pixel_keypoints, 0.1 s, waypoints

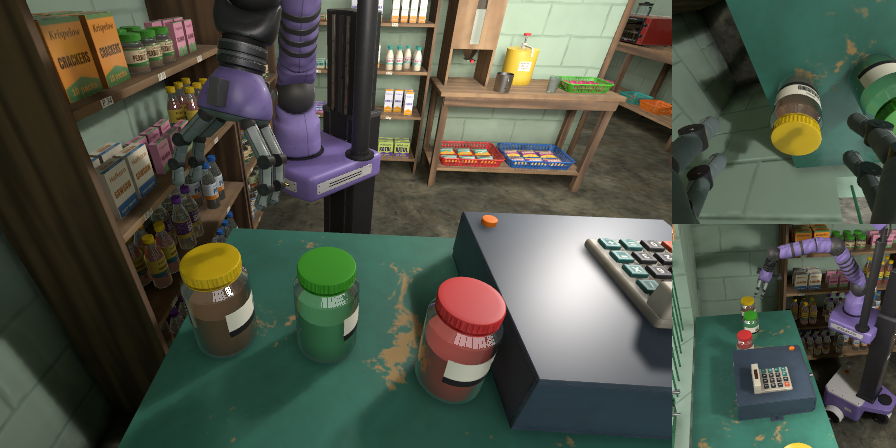R -150 -52 481, -21 93 30, 94 27 -19, 108, tips 18 -62 146, 18 62 146, -18 62 146, -18 -62 146. Camera 453, 1 -83 -56

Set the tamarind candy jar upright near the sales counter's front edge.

R400316481351437494433473464t500500500i500500500m500500500r500500500
